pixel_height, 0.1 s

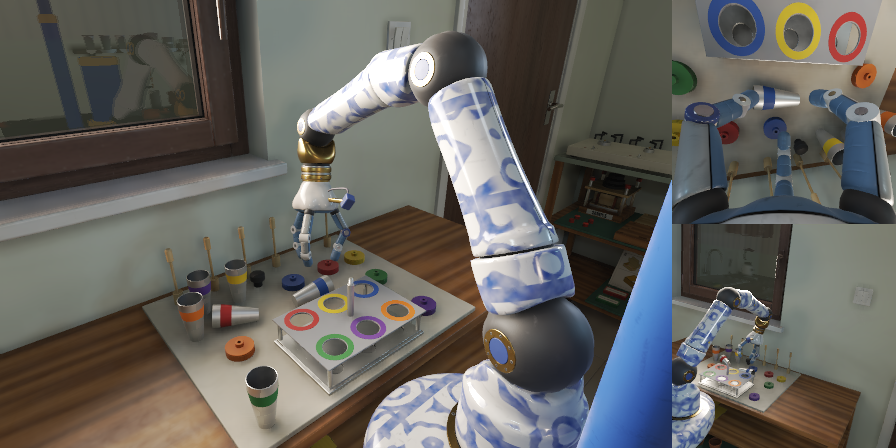R -43 404 730, -2 96 -28, -97 -9 -23, 65, tips 0 -40 147, 35 20 147, -35 20 147. Base. Camera 522, 0 42 91, 100 0 0

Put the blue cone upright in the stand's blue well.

R315253118499518497501t500500500i500500500m500500500
